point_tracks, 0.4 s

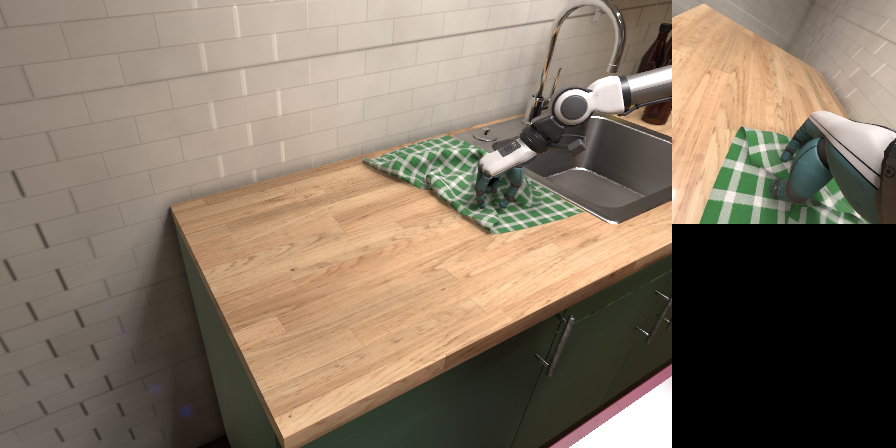R 334 -45 986, 0 82 57, -100 2 -3, 16, tips 15 25 124, 15 68 125, 6 43 75, -10 40 66. Camera 555, 0 -82 -57
0: (504.0, 150.5, 0.917)
1: (500.4, 201.8, 0.986)
2: (483.7, 202.0, 0.985)
3: (0.015, 0.025, 0.124)
4: (0.015, 0.068, 0.125)
5: (0.006, 0.043, 0.075)
6: (-0.010, 0.040, 0.066)

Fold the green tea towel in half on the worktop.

0: (503.1, 154.0, 0.921)
1: (499.5, 204.8, 0.990)
2: (482.9, 205.0, 0.989)
4: (0.015, 0.069, 0.125)
5: (0.006, 0.043, 0.074)
